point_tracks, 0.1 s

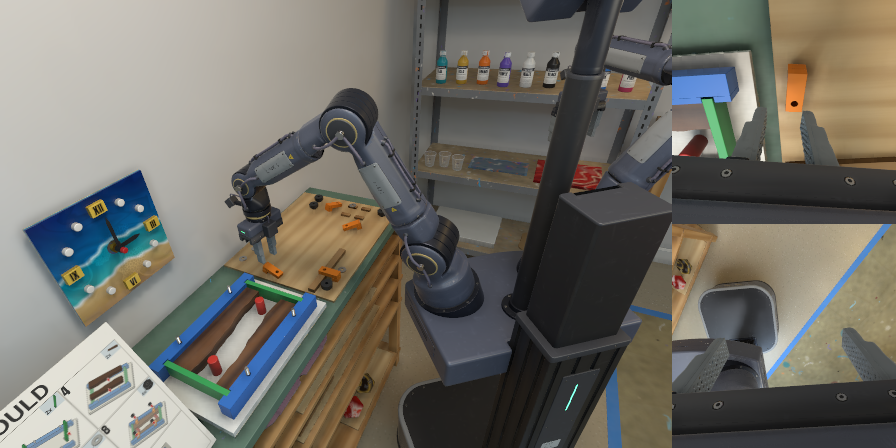R 660 -251 1097, 7 83 56, 98 -17 12, 110. L -184 81 1047, 8 83 56, 59 -49 64, 32. Base. Camera 1591, -7 -83 -56
0: (582.8, 90.0, 1.030)
1: (549.6, 136.8, 1.089)
2: (591.6, 130.2, 1.105)
10: (257.8, 215.6, 0.980)
11: (272.9, 248.0, 1.064)
12: (259.1, 258.5, 1.030)
base: (0.000, 0.000, 0.000)

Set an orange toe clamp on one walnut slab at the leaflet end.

0: (582.7, 90.0, 1.030)
1: (549.6, 136.9, 1.089)
2: (591.5, 130.3, 1.105)
10: (260.3, 217.6, 1.003)
11: (274.7, 249.1, 1.087)
12: (261.8, 259.7, 1.052)
